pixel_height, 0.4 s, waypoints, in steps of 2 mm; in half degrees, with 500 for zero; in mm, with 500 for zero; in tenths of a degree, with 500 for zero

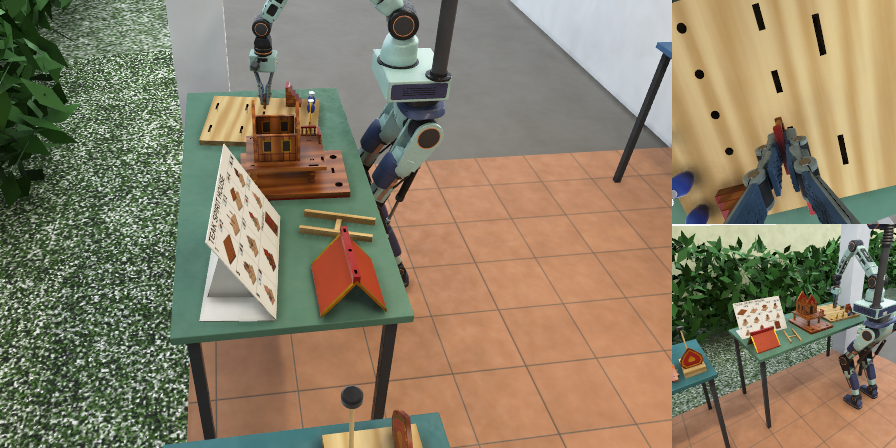R -226 1072 2047, -1 100 0, -100 -1 1, 6. Base. Camera 1903, 2 63 78, 100 -4 0

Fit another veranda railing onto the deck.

R282095455500498500494
